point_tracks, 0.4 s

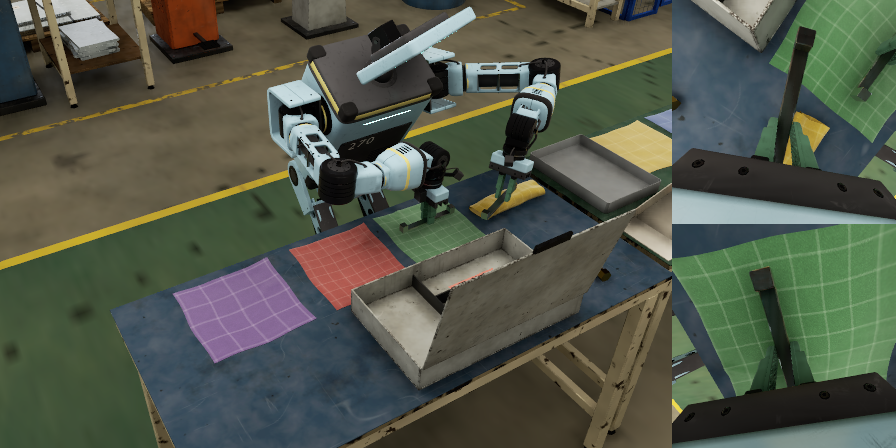R 269 -19 2058, 1 79 61, 52 52 -68, 19. L 487 -83 2046, -14 89 43, -80 -36 49, 19. Base. Camera 1272, -1 -80 -61
0: (429.7, 182.5, 1.985)
1: (422.6, 213.0, 2.072)
2: (430.8, 219.9, 2.045)
10: (512.2, 156.1, 1.995)
11: (495.9, 192.3, 2.056)
12: (508.2, 196.8, 2.036)
base: (0.000, 0.000, 0.000)

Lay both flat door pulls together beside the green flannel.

0: (430.6, 187.8, 1.993)
1: (425.5, 219.7, 2.073)
2: (429.6, 223.2, 2.059)
10: (512.3, 156.0, 1.994)
11: (498.9, 193.3, 2.051)
12: (505.2, 195.6, 2.041)
